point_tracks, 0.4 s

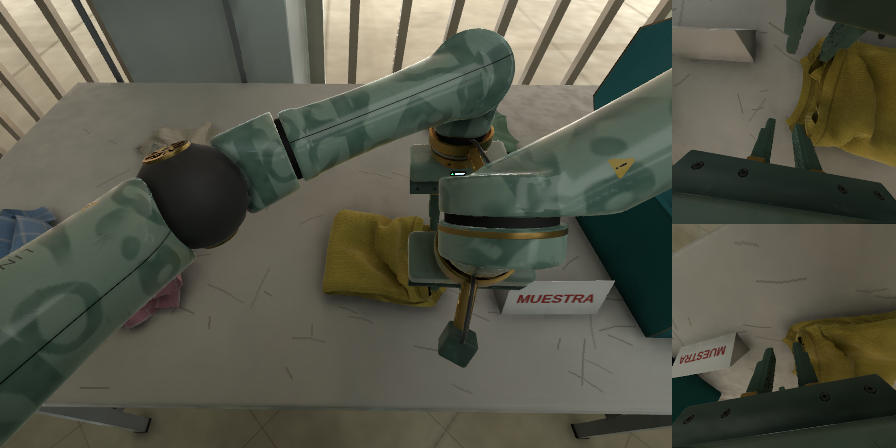R 146 74 405, 17 38 91, -98 0 18, 25. L 165 -5 467, 15 68 72, -98 -1 21, 25. Base. Head 0 52. Camera 411, 0 -62 -79
0: (469.0, 253.0, 0.296)
1: (467.3, 281.1, 0.401)
2: (430.3, 279.8, 0.409)
10: (456.3, 151.4, 0.382)
11: (430.4, 219.6, 0.472)
12: (462.1, 219.8, 0.463)
base: (0.000, 0.000, 0.000)
head: (0.000, 0.907)

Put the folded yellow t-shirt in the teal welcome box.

0: (499.9, 218.7, 0.265)
1: (487.1, 265.3, 0.368)
2: (443.2, 263.3, 0.376)
10: (458.2, 119.8, 0.354)
11: (430.5, 199.5, 0.444)
12: (466.3, 197.3, 0.435)
